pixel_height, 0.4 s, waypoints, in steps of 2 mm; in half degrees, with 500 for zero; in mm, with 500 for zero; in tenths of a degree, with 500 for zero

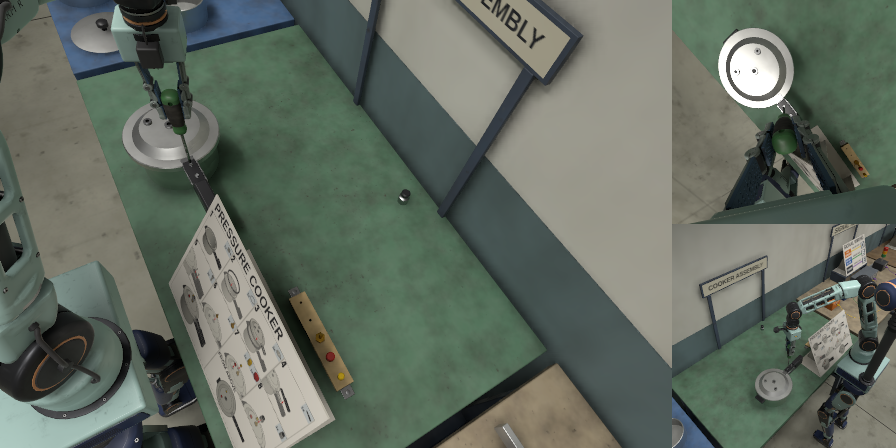R -243 593 577, -1 100 0, 99 1 14, 30. Base. Camera 1767, 9 86 50, 99 -10 0

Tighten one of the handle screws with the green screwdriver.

R171105587500394500491 B500500500
